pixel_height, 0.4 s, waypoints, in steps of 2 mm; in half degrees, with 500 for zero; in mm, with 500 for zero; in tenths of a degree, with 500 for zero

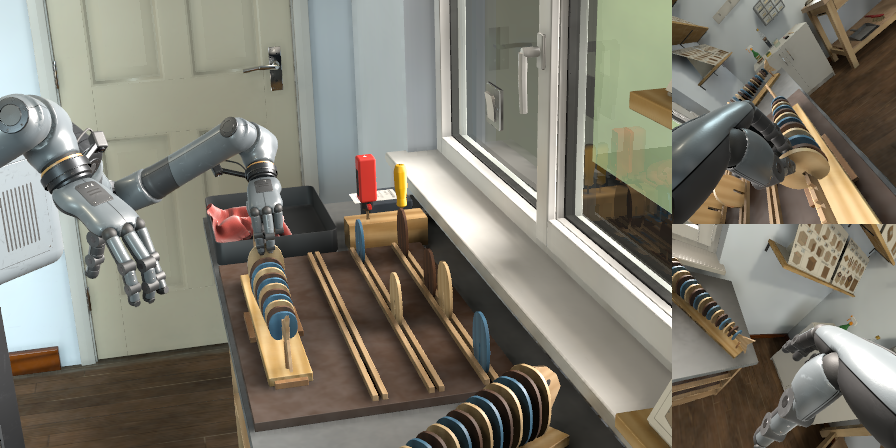R -303 519 1253, 0 100 0, 79 0 -61, 96, tips 17 -13 122, 29 106 123, 6 107 125, -18 107 121. L -183 757 1960, 6 99 -15, -17 16 97, 0, tips 16 -38 123, 24 -53 125, 6 -54 124, -13 -42 57. Base. Camera 1727, -2 34 94, 100 5 0

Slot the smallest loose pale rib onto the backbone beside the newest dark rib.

R121277604 L263248482500500500500t506465480i498522489m500516490r500501501 B500500500
